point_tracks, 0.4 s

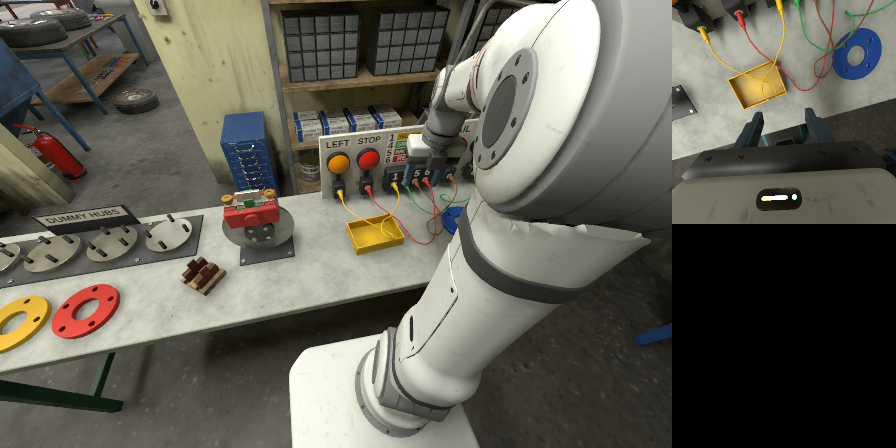R 212 -108 614, 0 57 82, 100 1 0, 59. Base. Head -10 49. Camera 654, 0 -66 -75
0: (436.0, 139.2, 0.515)
1: (403.8, 179.7, 0.614)
2: (435.5, 179.9, 0.614)
base: (0.000, 0.000, 0.000)
head: (-0.181, 0.854)

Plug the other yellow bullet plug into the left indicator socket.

0: (468.2, 132.2, 0.481)
1: (429.3, 177.8, 0.577)
2: (463.6, 178.8, 0.575)
